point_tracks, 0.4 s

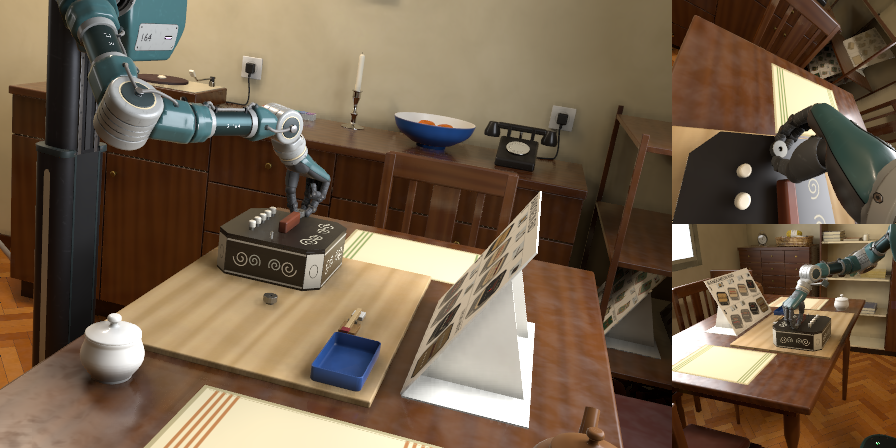R -77 -30 1654, -13 95 27, 67 -12 73, 16, tips 15 30 124, 24 63 125, 6 59 125, -10 40 60, -21 39 55. Base. Camera 1321, 13 -95 -28
0: (306.0, 154.8, 1.621)
1: (293.5, 210.1, 1.641)
2: (305.4, 208.4, 1.667)
3: (0.015, 0.030, 0.124)
4: (0.024, 0.063, 0.125)
5: (0.006, 0.059, 0.125)
6: (-0.010, 0.040, 0.060)
7: (-0.021, 0.039, 0.055)
base: (0.000, 0.000, 0.000)

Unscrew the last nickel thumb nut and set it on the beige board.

0: (305.6, 154.3, 1.623)
1: (298.8, 210.0, 1.645)
2: (299.1, 207.4, 1.665)
3: (0.016, 0.047, 0.118)
4: (0.023, 0.054, 0.122)
5: (0.006, 0.051, 0.121)
6: (-0.010, 0.040, 0.058)
7: (-0.021, 0.041, 0.052)
